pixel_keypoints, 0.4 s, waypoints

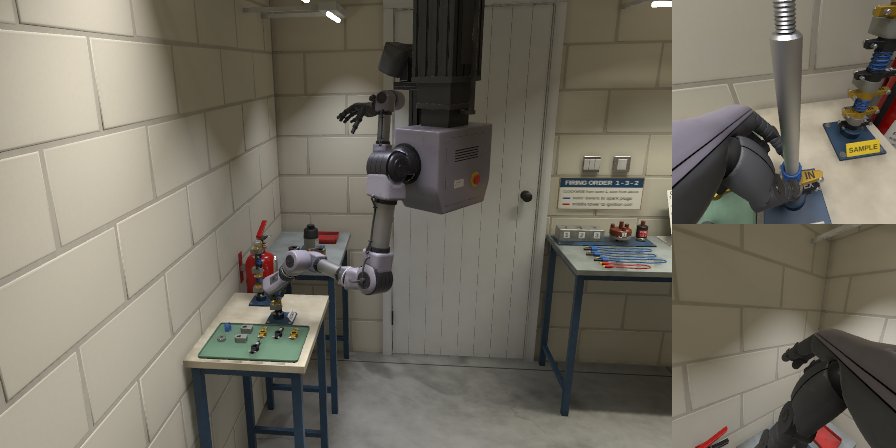R 45 -410 2165, -66 72 21, -43 -59 68, 96, tips 15 -12 123, 26 105 124, 5 106 125, -16 106 122, -40 102 103. L -223 265 1968, 8 69 72, 99 -13 1, 10, tips 14 -28 124, 22 -63 125, 5 -45 62, -12 -43 55, -28 -40 51. Base. Camera 912, -2 -96 -28

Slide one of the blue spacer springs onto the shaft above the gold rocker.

R529316500 L435575500445603500435606500t500503500i500498500m500500500r500501501l500500500 B500500500
